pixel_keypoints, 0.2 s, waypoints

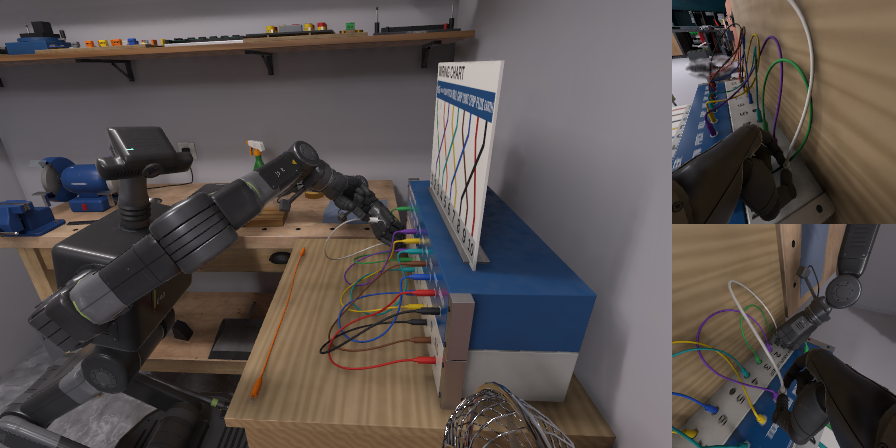R 85 -9 836, 76 63 -13, 25 -10 96, 1, tips 18 34 107, 19 56 109, 7 46 62, -10 43 56, -22 42 50. L 196 53 1022, 84 50 22, 11 -55 83, 1, tips 19 -35 106, 19 -56 108, 7 -46 63, -10 -43 56, -22 -42 51. Base. Camera 513, -4 -91 -41

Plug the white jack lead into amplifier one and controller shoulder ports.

R497446501535494505535493497t501508496i501491495m500499501r500499501l501499501 L532495499565524497565528504t501478486i505520486m500500500r499500500l500500500 B500500500
